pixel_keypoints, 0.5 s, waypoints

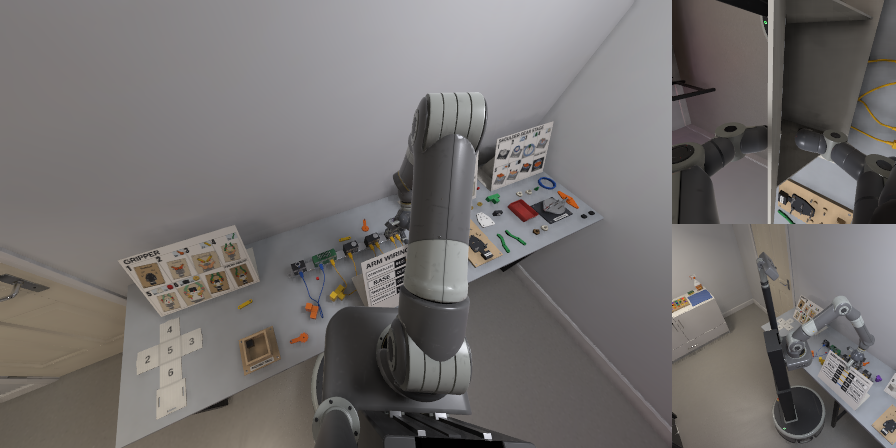R 294 93 908, 19 87 46, -34 -38 86, 22, tips 0 -24 158, 30 124 157, 0 21 160, -30 122 160. Base. Camera 1043, 0 -56 -83

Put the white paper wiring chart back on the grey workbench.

R571475474575520481570515470t500501500i500500501m500499500r500504496 B500500500
